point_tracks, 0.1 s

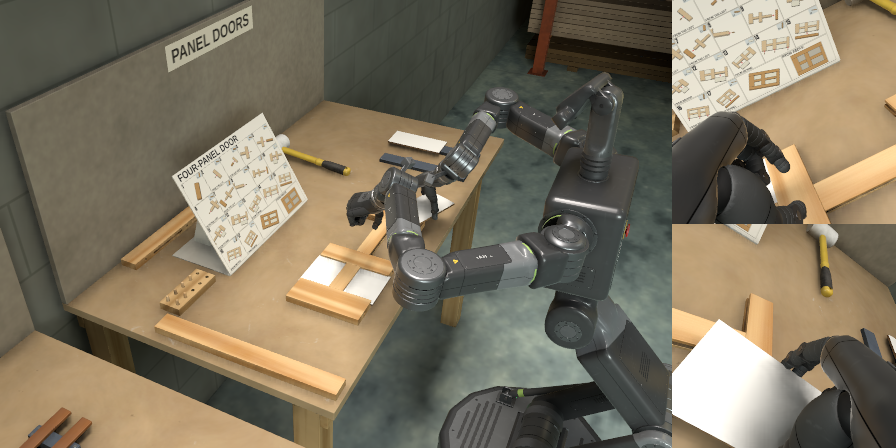R 244 -46 1880, 0 81 58, -67 -43 60, 87, tips 15 -3 125, 23 98 126, 6 98 125, -10 42 56, -22 42 51. L 80 -3 1711, 11 64 76, 89 28 -37, 17, tips 15 -24 124, 15 -69 125, 6 -43 74, -10 -41 66, -22 -39 59. Base. Camera 1100, 1 -82 -57
0: (423.8, 170.8, 1.810)
1: (434.6, 214.8, 1.848)
2: (406.7, 199.2, 1.912)
3: (0.015, -0.003, 0.125)
4: (0.023, 0.098, 0.126)
5: (0.006, 0.098, 0.125)
6: (-0.010, 0.042, 0.056)
7: (-0.022, 0.042, 0.051)
10: (362.2, 190.3, 1.620)
11: (372.3, 223.7, 1.704)
12: (359.5, 219.8, 1.718)
13: (0.015, -0.024, 0.124)
14: (0.015, -0.069, 0.125)
15: (0.006, -0.043, 0.074)
16: (-0.010, -0.041, 0.066)
17: (-0.022, -0.039, 0.059)
base: (0.000, 0.000, 0.000)

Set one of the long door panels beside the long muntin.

0: (427.2, 182.2, 1.764)
1: (437.7, 224.8, 1.810)
2: (409.8, 213.1, 1.856)
3: (0.015, 0.011, 0.126)
4: (0.024, 0.092, 0.127)
5: (0.006, 0.090, 0.125)
6: (-0.011, 0.042, 0.056)
7: (-0.021, 0.041, 0.051)
10: (362.2, 190.3, 1.620)
11: (372.3, 223.7, 1.704)
12: (359.6, 219.8, 1.718)
17: (-0.021, -0.039, 0.059)
